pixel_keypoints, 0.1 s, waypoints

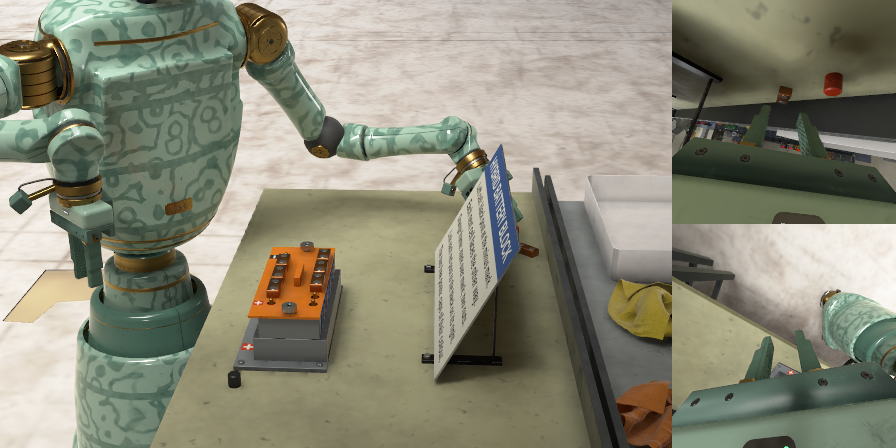R -370 75 1573, 1 92 38, -65 -28 70, 31. L 355 -11 2160, 50 82 -28, 76 -25 61, 38. Base. Camera 875, -2 -93 -38

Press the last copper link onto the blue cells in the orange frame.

R245460500262580500245564500 L640423500679488501660500501 B500500500
